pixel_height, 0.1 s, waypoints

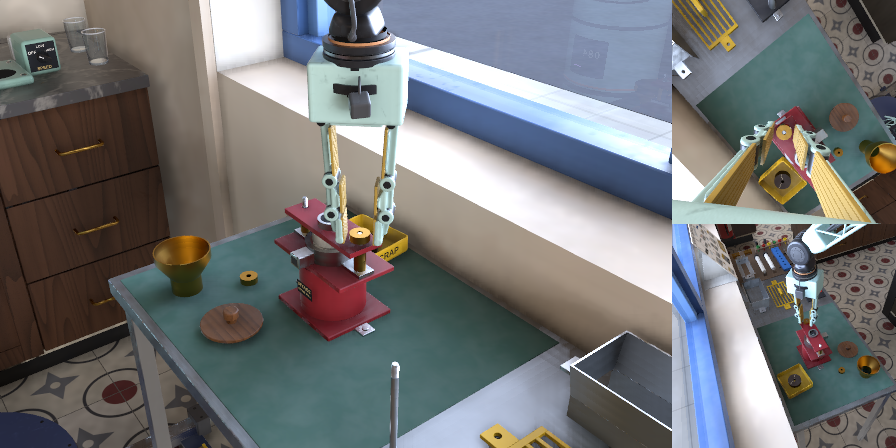R 23 496 876, 0 100 0, -99 0 16, 39. Base. Camera 677, -1 49 87, 100 2 0

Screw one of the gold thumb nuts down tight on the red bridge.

R359223181500497500461 B500500500
